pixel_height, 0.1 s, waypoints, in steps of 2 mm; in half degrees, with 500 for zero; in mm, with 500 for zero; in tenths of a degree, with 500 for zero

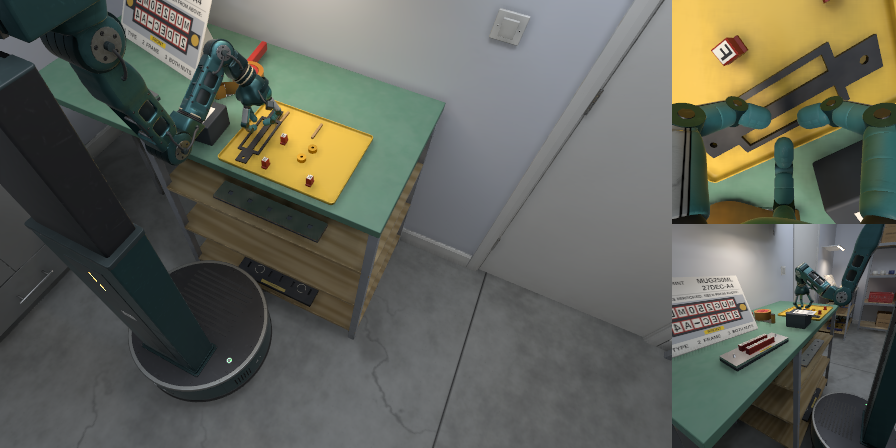R -189 883 952, 4 100 -9, -99 3 -11, 27, tips 0 -22 136, 19 11 137, -19 11 136. Base. Camera 1836, 4 82 56, 100 -5 0

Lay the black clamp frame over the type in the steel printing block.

R258129468500501500500t500500500i502501500m498501500 B500500500
